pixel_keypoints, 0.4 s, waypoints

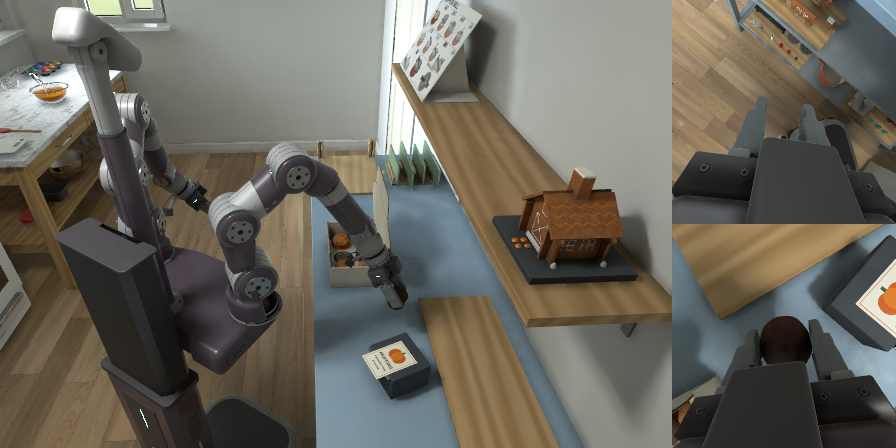R 167 190 1223, 47 79 39, -27 55 -79, 55. L -419 -44 1549, 48 48 74, 55 49 -67, 38. Base. Camera 997, 0 -82 -58

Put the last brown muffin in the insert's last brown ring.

R516530544537565544534588550 L352451500380485500374473500 B500500500
